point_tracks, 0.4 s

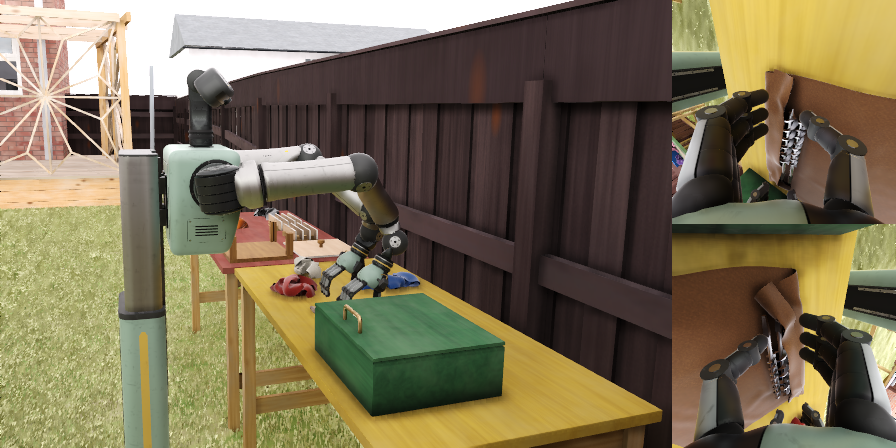R 54 254 1831, -51 86 -1, -80 -48 -35, 36, tips 0 -28 145, 23 26 147, 0 26 146, -23 25 146. L -8 222 2004, -53 85 -1, 79 49 36, 36, tips 0 28 145, 23 -26 147, 0 -26 147, -23 -26 146. Base. Camera 634, 1 -98 -18
0: (374.4, 274.8, 1.832)
1: (361.1, 314.5, 1.841)
2: (345.7, 306.1, 1.821)
3: (0.000, -0.028, 0.145)
4: (0.023, 0.026, 0.147)
5: (0.000, 0.026, 0.146)
6: (-0.023, 0.025, 0.146)
10: (352.2, 260.8, 2.005)
11: (339.4, 296.8, 2.015)
12: (325.4, 288.8, 1.994)
13: (0.000, 0.028, 0.145)
14: (0.023, -0.026, 0.147)
15: (0.000, -0.026, 0.147)
16: (-0.023, -0.026, 0.146)
base: (0.000, 0.000, 0.000)

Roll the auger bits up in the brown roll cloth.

0: (376.0, 269.6, 1.831)
1: (366.1, 310.1, 1.843)
2: (349.9, 303.2, 1.823)
3: (0.000, -0.029, 0.144)
4: (0.023, 0.026, 0.146)
6: (-0.023, 0.026, 0.146)
10: (354.1, 256.0, 2.004)
11: (344.3, 292.8, 2.017)
12: (329.6, 286.1, 1.996)
13: (0.000, 0.028, 0.144)
14: (0.023, -0.026, 0.146)
16: (-0.023, -0.025, 0.147)
